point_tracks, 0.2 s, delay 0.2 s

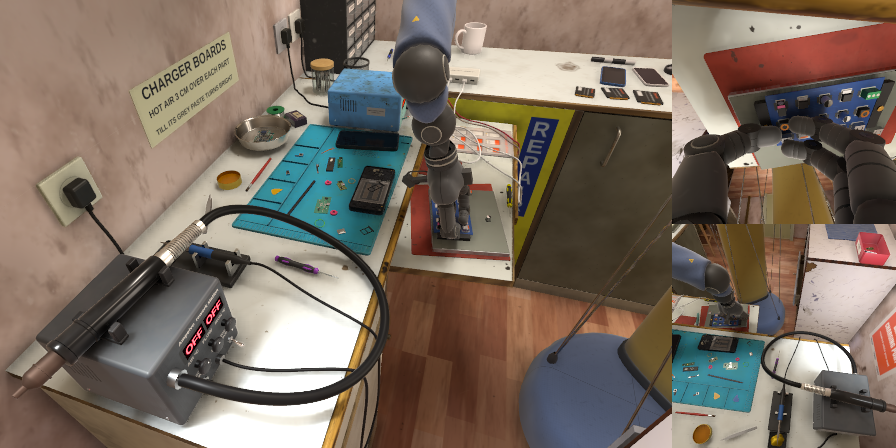R 265 4 871, 35 69 63, 31 -72 62, 3, tips 0 -14 159, 15 14 161, -15 8 158. Base. Camera 1382, -4 -75 -66
0: (446.2, 183.5, 0.795)
1: (454.8, 228.6, 0.864)
2: (456.1, 221.1, 0.878)
3: (0.000, -0.014, 0.159)
4: (0.015, 0.014, 0.161)
5: (-0.015, 0.008, 0.158)
base: (0.000, 0.000, 0.000)

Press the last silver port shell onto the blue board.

0: (448.7, 170.2, 0.801)
1: (455.8, 219.7, 0.862)
2: (460.8, 209.7, 0.880)
3: (0.000, -0.018, 0.159)
4: (0.015, 0.018, 0.160)
5: (-0.015, 0.016, 0.159)
base: (0.000, 0.000, -0.001)
